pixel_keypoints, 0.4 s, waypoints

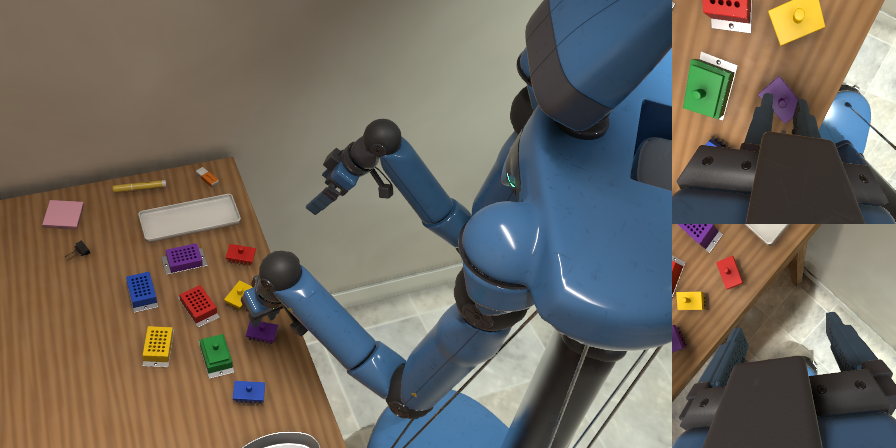R -29 -70 1846, -54 43 72, 32 -69 65, 94. L -148 183 1738, -22 44 87, 86 -33 39, 26. Camera 1497, 7 -66 -74

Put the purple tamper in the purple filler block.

R516409500 L435613512436639511415652511
